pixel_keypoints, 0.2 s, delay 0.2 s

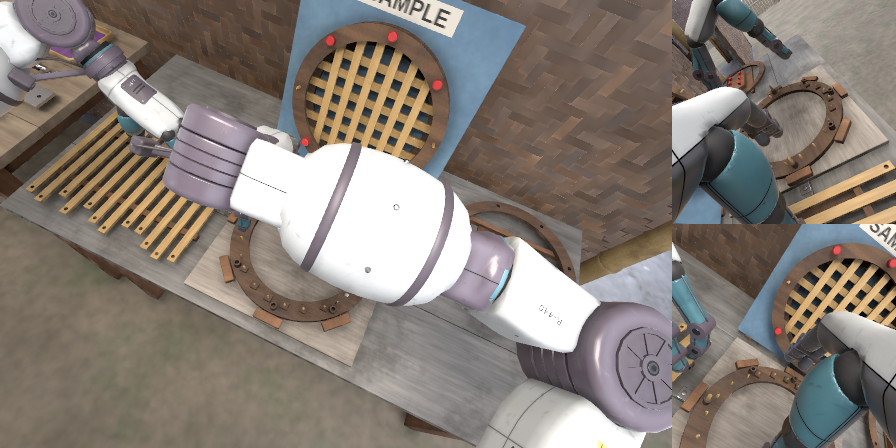R -123 -61 581, -14 47 87, 37 -79 48, 119, tips 21 -14 152, 30 130 154, 6 130 155. L -309 -121 638, -7 52 85, -93 -34 13, 119, tips 21 14 152, 30 -130 154, 6 -130 154. Base. Camera 729, 13 -47 -87

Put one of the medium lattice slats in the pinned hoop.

R424375499408493499446403499 L313324508309382510371418507 B500500500
